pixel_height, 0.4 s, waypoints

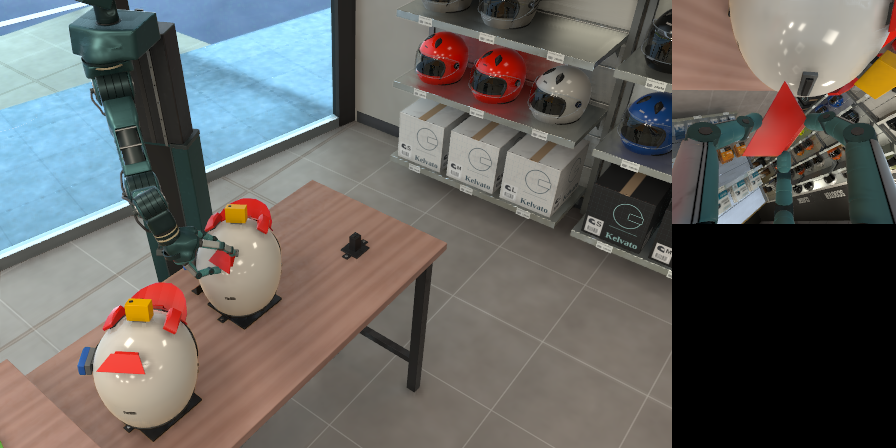R -308 1107 1262, 70 62 35, 38 -74 56, 55, tips 0 -37 152, 31 18 152, -31 18 153. Base. Camera 1424, -1 62 78, 100 1 0

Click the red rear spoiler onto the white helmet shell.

R223252319487472517485t500510498i495491498m506491497 B500500500
